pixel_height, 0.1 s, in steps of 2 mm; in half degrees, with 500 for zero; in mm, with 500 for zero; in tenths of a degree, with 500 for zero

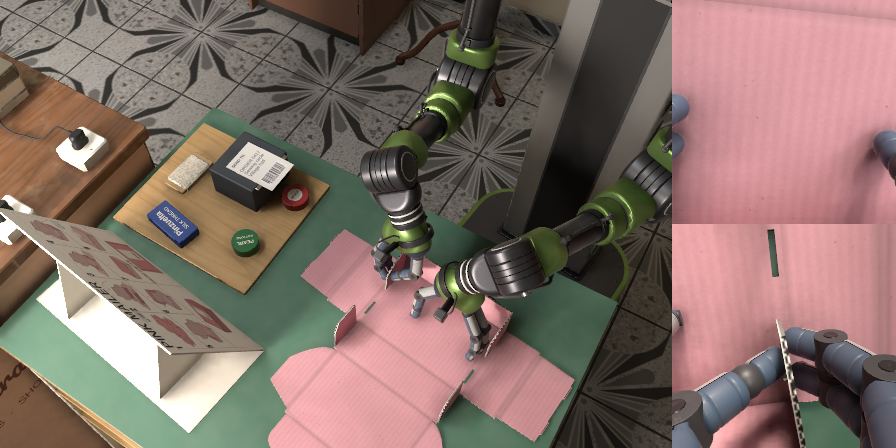R 61 1142 647, -20 97 -10, -77 -9 63, 0, tips 0 -6 144, 12 8 147, -12 9 146. L 150 1170 541, -16 96 -22, -78 2 62, 109, tips 0 62 145, 12 -62 147, -12 -66 145. Base. Camera 1989, -3 83 55, 100 4 0

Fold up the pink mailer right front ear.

R389279416503501499500t500512494i500488495m500487494 L444334400501501498498t500500501i500500500m500504502 B500500500
